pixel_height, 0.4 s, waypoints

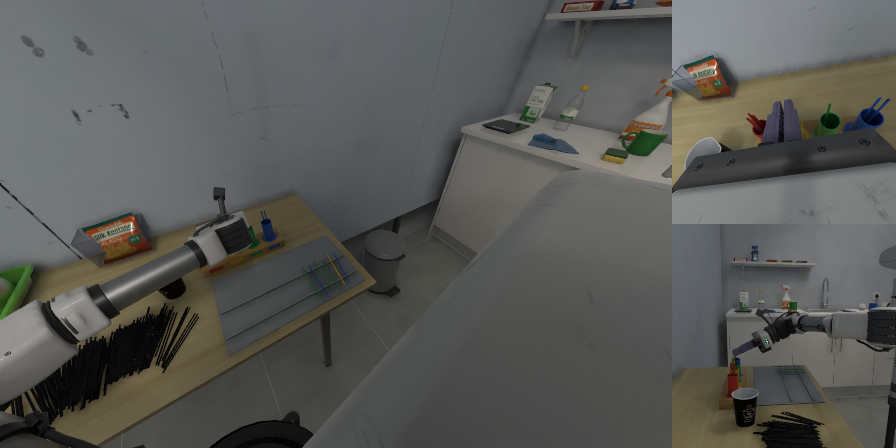R -335 408 496, -55 43 71, 79 0 61, 3. Base. Camera 570, 0 64 77, 100 0 0

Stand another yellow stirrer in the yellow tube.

R219224151500500500510 B500500500
